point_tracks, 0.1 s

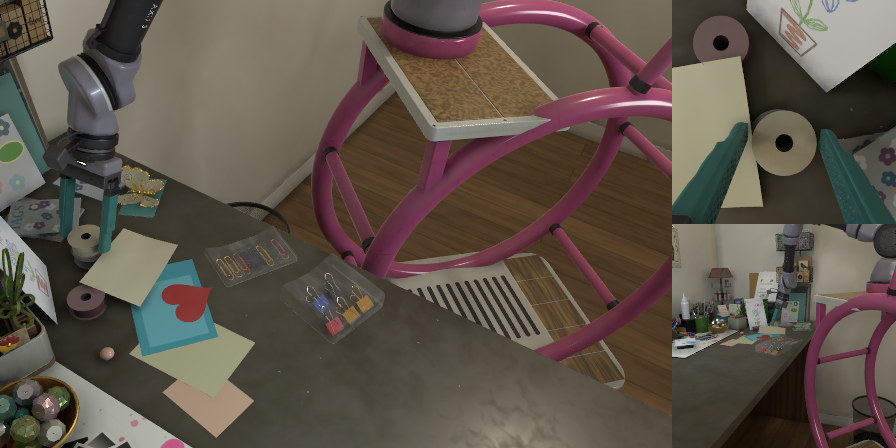R -389 20 969, -23 89 39, -91 -33 23, 62. Camera 1498, 10 -73 -67
0: (90.2, 164.0, 0.922)
1: (106.3, 244.9, 0.959)
2: (63.0, 227.0, 0.978)

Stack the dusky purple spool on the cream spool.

0: (89.5, 158.3, 0.915)
1: (105.6, 240.0, 0.952)
2: (62.1, 222.1, 0.971)
